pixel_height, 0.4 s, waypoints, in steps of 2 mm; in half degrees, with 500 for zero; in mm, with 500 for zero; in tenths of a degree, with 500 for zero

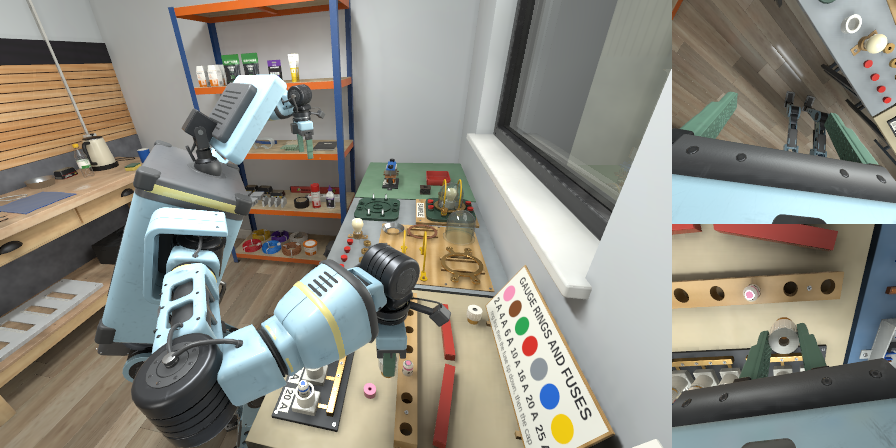R 70 501 385, 1 100 -1, -6 -1 -100, 33. L -137 305 1190, 0 100 0, 37 0 -93, 110. Base. Camera 1461, -3 47 88, 100 6 0

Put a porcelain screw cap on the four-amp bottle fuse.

R318338490500460501468 L305151578 B500500500
